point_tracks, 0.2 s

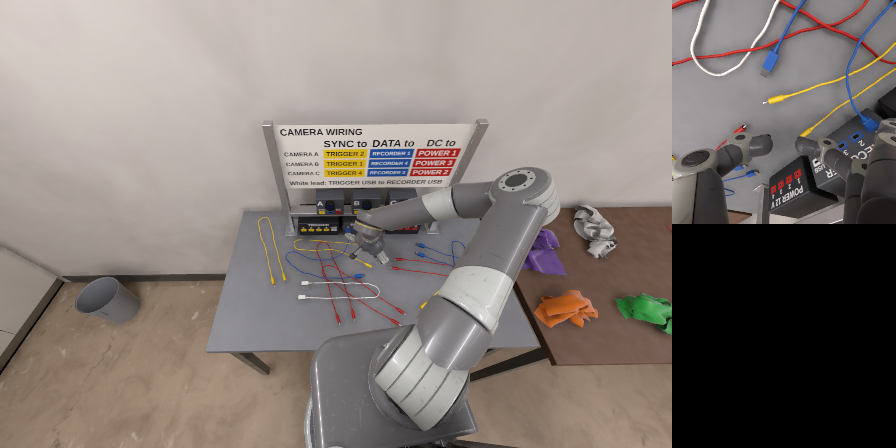R 147 112 1041, 15 42 90, -62 -66 42, 26, tips 0 -26 157, 30 122 159, 0 23 160, -30 123 158. Base. Camera 988, 0 -62 -79
0: (369.9, 239.9, 0.934)
1: (374.6, 254.4, 1.032)
2: (367.0, 246.5, 1.051)
3: (0.000, -0.026, 0.157)
4: (0.030, 0.122, 0.159)
5: (0.000, 0.023, 0.160)
6: (-0.030, 0.123, 0.158)
base: (0.000, 0.000, 0.000)

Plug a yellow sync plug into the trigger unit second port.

0: (367.0, 238.4, 0.937)
1: (372.7, 255.0, 1.029)
2: (367.4, 245.9, 1.052)
3: (0.000, -0.026, 0.158)
4: (0.030, 0.126, 0.156)
6: (-0.030, 0.125, 0.157)
